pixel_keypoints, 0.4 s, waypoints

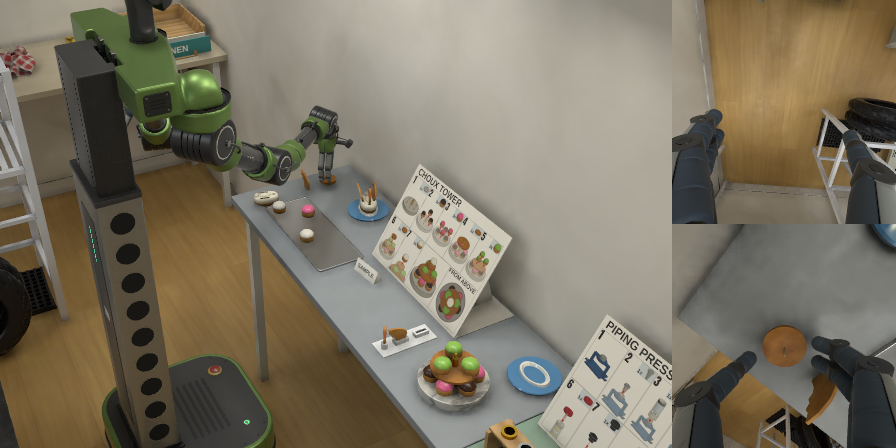R -27 -173 2788, 1 83 56, -18 55 -82, 60, tips 0 -39 146, 12 38 147, -12 37 147. L -687 -315 2994, 1 83 55, -88 27 -40, 126, tips 0 75 145, 12 -74 147, -12 -74 147. Base. Camera 1444, -1 -83 -55

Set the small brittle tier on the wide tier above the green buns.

R491381505494418506489439503t500498500i500502500m500502500 L302320500286373500326359500 B500500500
